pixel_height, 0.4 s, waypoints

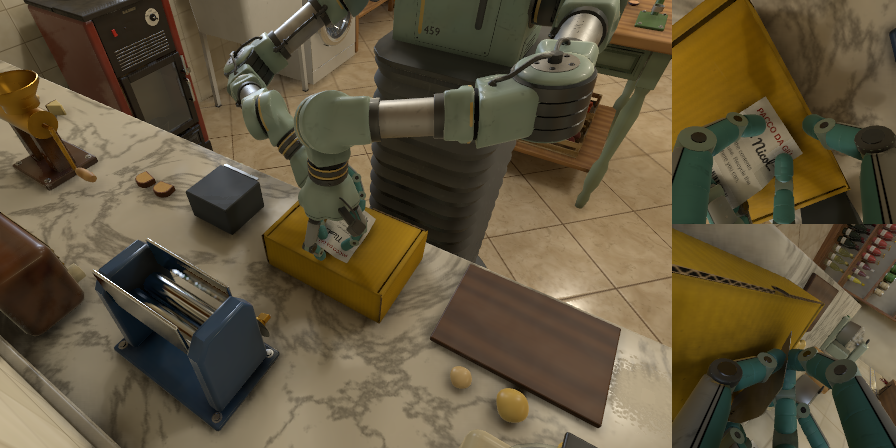R 22 542 563, 68 56 -48, 46 -83 -32, 0, tips 0 -7 146, 6 4 146, -5 5 147. L -25 543 478, -2 100 -3, -54 -3 -84, 38, tips 0 27 146, 23 -13 146, -23 -13 147. Base. Camera 662, -2 72 69, 100 3 0

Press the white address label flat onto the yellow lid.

R354207120500500500503t500513492i485491490m515489489 L329250097500500500501t500500501i500500500m500500500 B500500500
